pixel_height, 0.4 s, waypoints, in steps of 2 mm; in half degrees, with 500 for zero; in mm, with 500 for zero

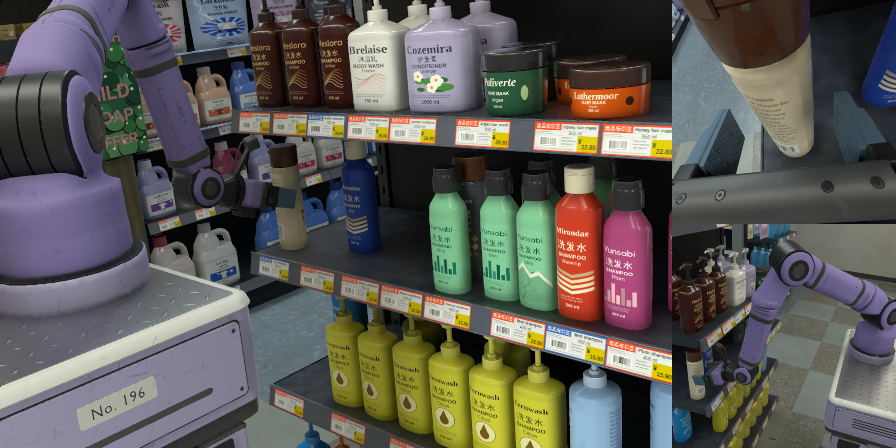R -163 361 1566, 68 33 66, 69 1 -72, 82. Camera 1251, -3 27 96, 99 10 0

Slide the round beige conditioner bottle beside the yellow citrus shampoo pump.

R287191445500500500500
